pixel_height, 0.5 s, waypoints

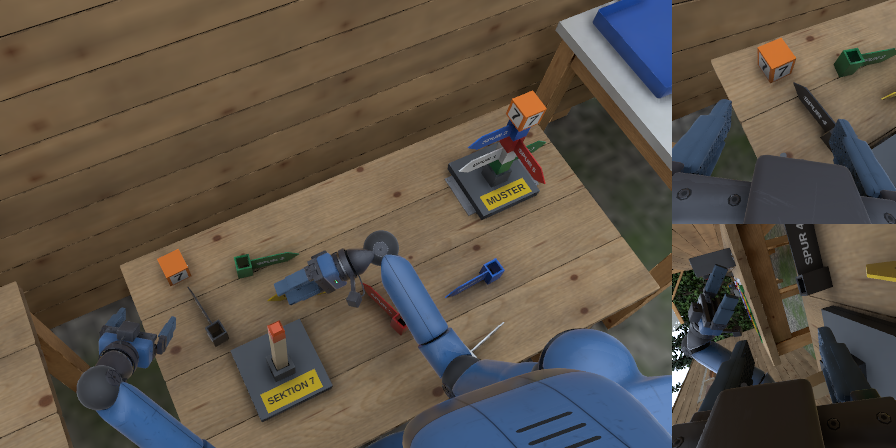R -51 1363 516, -88 32 -34, 31 95 7, 62. L -332 1327 438, 13 64 75, 99 0 -16, 94. Base. Camera 1504, 4 89 45, 100 -4 0

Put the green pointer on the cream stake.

R276274127564479508500 L145320177
